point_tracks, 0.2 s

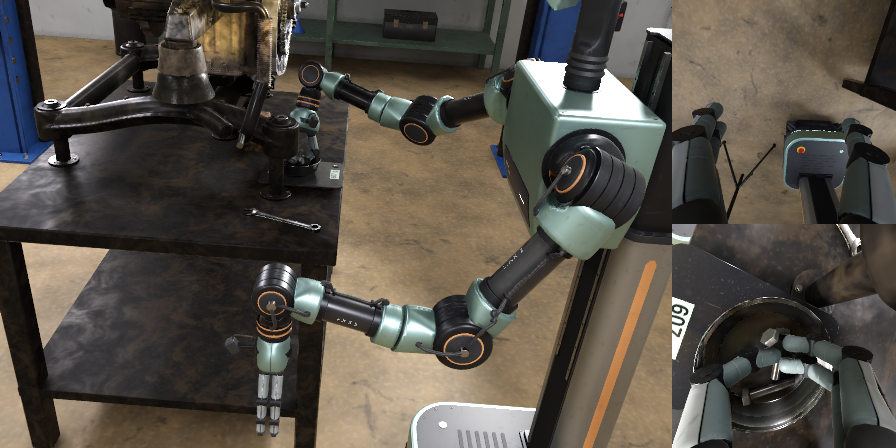R -112 -160 1747, -23 97 9, -86 -16 -48, 0, tips 0 -12 130, 12 7 131, -12 2 128. L -114 313 1192, -6 87 49, 5 -49 87, 126, tips 0 75 145, 12 -74 147, -12 -74 147. Camera 1517, 6 -87 -49
0: (303.2, 118.4, 1.736)
1: (296.2, 163.6, 1.752)
2: (289.4, 162.1, 1.742)
3: (0.000, -0.012, 0.130)
4: (0.012, 0.007, 0.131)
5: (-0.012, 0.002, 0.128)
10: (273.0, 344.1, 1.133)
11: (277.1, 368.3, 1.256)
12: (266.6, 426.3, 1.128)
13: (0.000, 0.075, 0.145)
14: (0.012, -0.074, 0.147)
15: (-0.012, -0.074, 0.147)

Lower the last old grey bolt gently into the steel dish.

0: (303.0, 118.7, 1.736)
1: (296.1, 163.9, 1.752)
2: (289.4, 162.4, 1.742)
4: (0.012, 0.006, 0.131)
5: (-0.012, 0.002, 0.129)
10: (272.7, 344.1, 1.133)
11: (276.9, 368.3, 1.256)
12: (266.4, 426.3, 1.128)
